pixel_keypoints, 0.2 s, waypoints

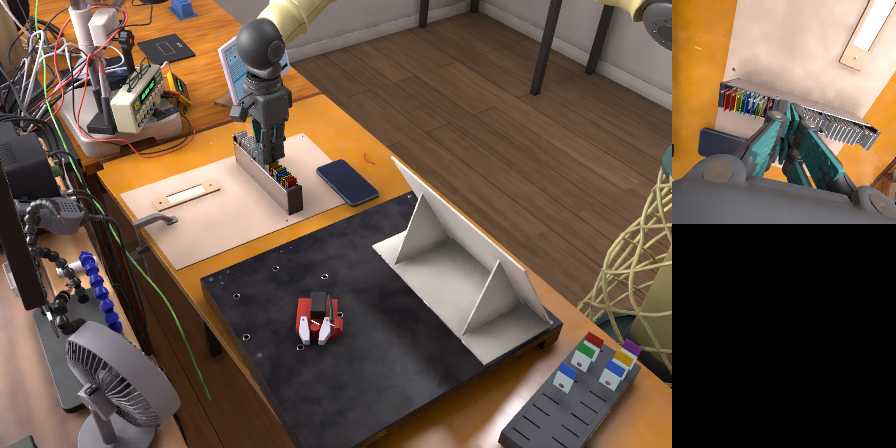R -131 -143 1243, 1 74 67, -58 -54 61, 0. Base. Camera 824, -1 -74 -67

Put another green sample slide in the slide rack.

R429315501436396502433391499 B500500500
